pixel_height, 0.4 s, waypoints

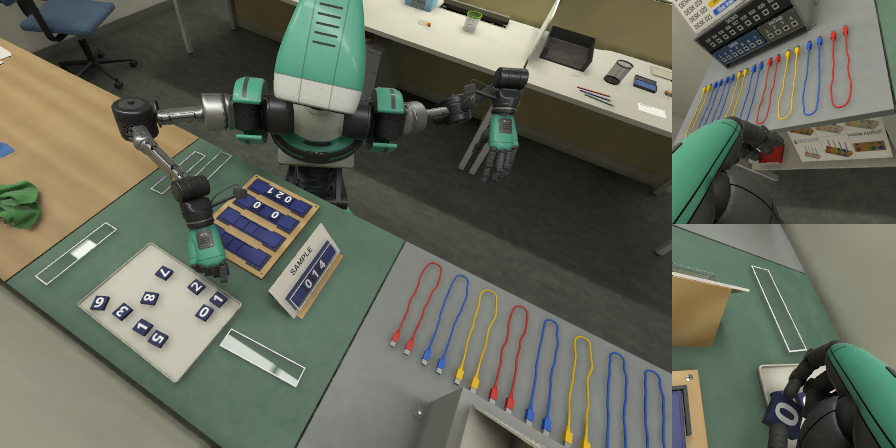R -216 755 387, 4 100 -6, 33 -6 -94, 14, tips 17 26 107, 18 66 109, 7 43 64, -10 42 57, -22 41 52. L 465 605 678, 0 100 0, -1 0 100, 96, tips 15 12 123, 21 -106 124, 4 -106 125, -13 -107 122, -28 -104 102. Base. Camera 821, 7 81 59, 100 -9 0

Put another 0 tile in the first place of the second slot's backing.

R249238052496444500486t500507497i501491496m500501499r500501499l500501499 L480163215500500500500 B500500500
